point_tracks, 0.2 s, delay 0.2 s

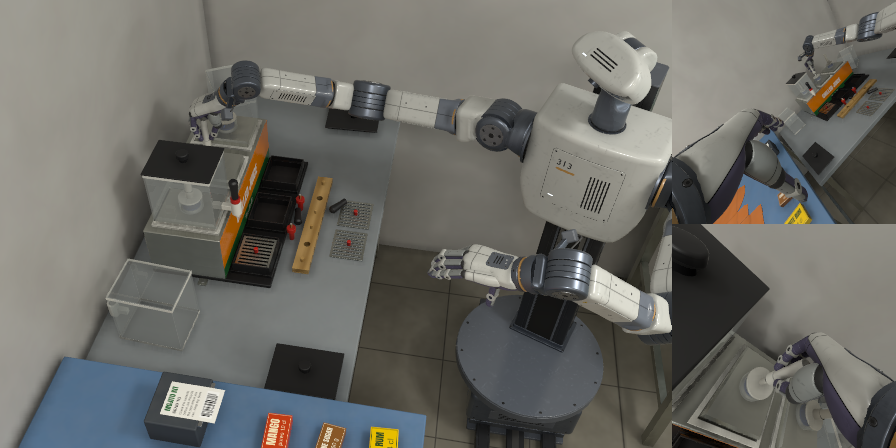R -336 -230 1921, -8 63 77, -98 -19 6, 9, tips 14 34 124, 24 58 125, 6 58 125, -10 43 56, -22 42 51. L 238 107 1368, -31 50 81, 80 60 -7, 96, tips 15 12 123, 21 -106 124, 4 -106 125, -13 -107 122, -28 -104 102. Base. Camera 1527, 1 -68 -73
0: (202.5, 98.9, 1.828)
1: (210.8, 135.1, 1.920)
2: (199.9, 133.0, 1.922)
3: (0.014, 0.034, 0.124)
4: (0.024, 0.058, 0.125)
5: (0.006, 0.058, 0.125)
6: (-0.010, 0.043, 0.056)
7: (-0.022, 0.042, 0.051)
10: (495.7, 250.3, 1.271)
11: (489.4, 300.2, 1.364)
12: (438.7, 261.9, 1.372)
13: (0.015, 0.012, 0.123)
14: (0.021, -0.106, 0.124)
15: (0.004, -0.106, 0.125)
16: (-0.013, -0.107, 0.122)
17: (-0.028, -0.104, 0.102)
base: (0.000, 0.000, 0.000)

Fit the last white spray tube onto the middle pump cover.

0: (202.6, 100.9, 1.829)
1: (209.1, 136.6, 1.922)
2: (201.6, 135.2, 1.923)
3: (0.017, 0.046, 0.120)
4: (0.022, 0.051, 0.123)
5: (0.006, 0.053, 0.123)
7: (-0.021, 0.042, 0.051)
10: (495.7, 250.2, 1.271)
11: (489.5, 300.1, 1.364)
12: (438.7, 261.8, 1.372)
